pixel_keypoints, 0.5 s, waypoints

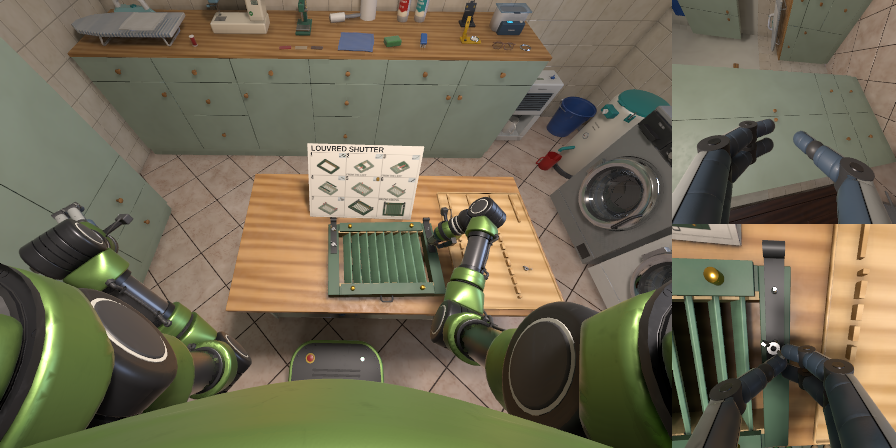R 370 70 935, 6 40 92, 99 -13 -1, 0, tips 0 -5 145, 12 6 147, -12 3 145. L -583 -12 592, -71 -44 55, 16 66 74, 20, tips 0 19 146, 12 -18 147, -12 -18 147. Base. Camera 931, 0 -49 -87

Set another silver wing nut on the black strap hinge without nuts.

R612514503597530505603529505t500506498i500491496m500496498 L257529500254498496240484504t500500500i500500500m500500500 B500500500
